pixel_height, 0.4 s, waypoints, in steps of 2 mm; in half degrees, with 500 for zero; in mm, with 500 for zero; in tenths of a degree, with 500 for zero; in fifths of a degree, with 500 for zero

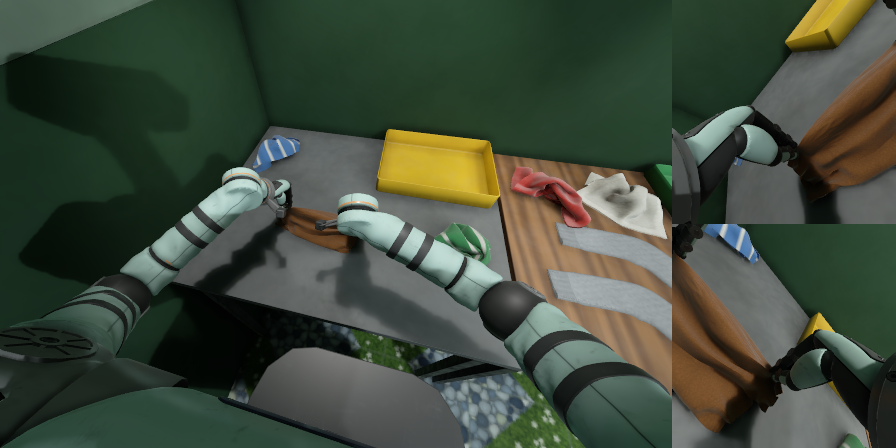R 37 534 393, 2 100 9, 16 -9 98, 0, tips 12 36 104, 18 40 105, 3 39 106. L -152 534 453, 3 100 8, -34 9 -94, 0, tips 13 -33 105, 18 -41 105, 3 -37 105. Base. Head 14 49. Camera 1382, -2 81 58, 100 2 0

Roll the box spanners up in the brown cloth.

R352224417t505532480i497477486m502487492 L287208417500500500501t505464479i496524486m502510493 B500500500 E499500
